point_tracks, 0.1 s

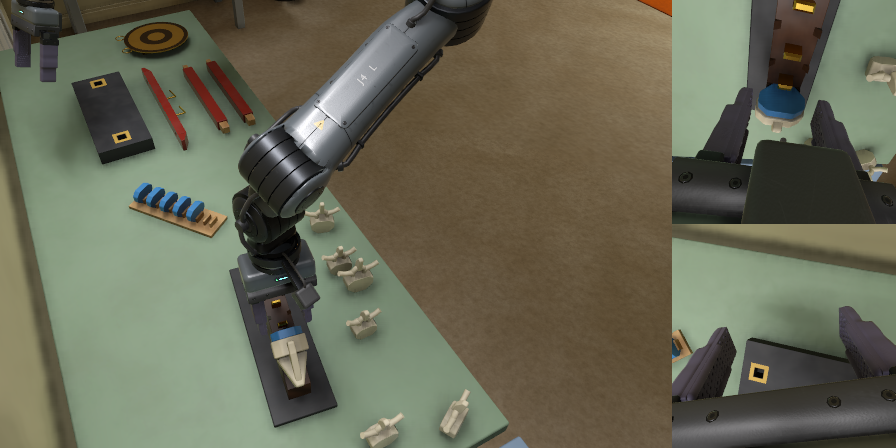R -608 -315 1132, -22 88 41, -76 -42 50, 94. L -76 135 814, 2 74 67, 94 -24 23, 56. Base. Camera 809, 0 -69 -72
0: (34.1, 5.3, 1.082)
1: (48.2, 75.4, 1.103)
2: (20.8, 59.4, 1.160)
10: (274.7, 257.7, 0.733)
11: (307.5, 308.4, 0.823)
12: (257.2, 322.9, 0.805)
base: (0.000, 0.000, 0.000)

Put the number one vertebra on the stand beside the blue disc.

0: (34.1, 5.3, 1.082)
1: (48.3, 75.4, 1.103)
2: (20.8, 59.4, 1.160)
10: (283.1, 239.3, 0.732)
11: (314.9, 294.4, 0.819)
12: (264.5, 308.3, 0.800)
